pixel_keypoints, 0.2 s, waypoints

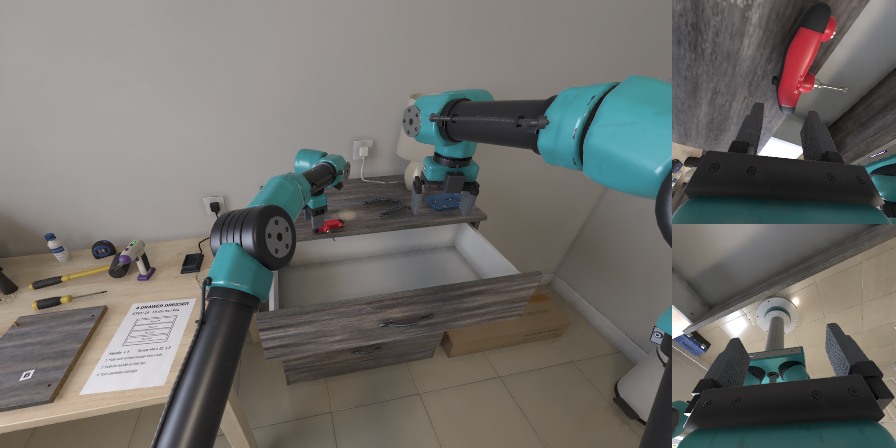R 225 -38 607, 0 82 57, 100 3 -4, 94. L -71 -14 910, -1 83 56, 47 50 -73, 48. Camera 739, 0 -82 -57

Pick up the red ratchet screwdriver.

R616392500 L477455519483510522475497513
